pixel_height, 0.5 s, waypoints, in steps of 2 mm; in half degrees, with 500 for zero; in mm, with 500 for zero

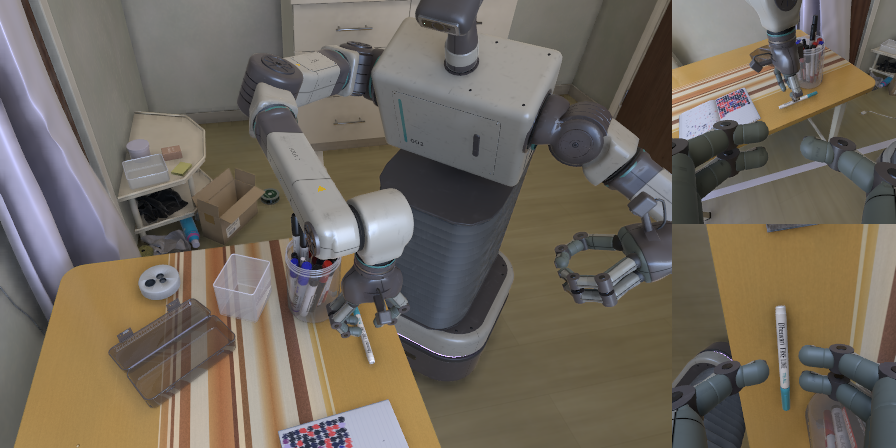R 69 647 478, 0 100 0, -98 0 -22, 23, tips 0 -20 129, 12 19 130, -12 19 130. L 318 470 443, -86 50 7, 19 19 96, 25, tips 0 22 129, 12 -20 130, -12 -20 130. Camera 1412, 2 66 75, 100 -3 0

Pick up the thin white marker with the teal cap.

R363343359500501499499t500501499i500500500m500500500 L557272472500500500499t500500500i500500500m500500500
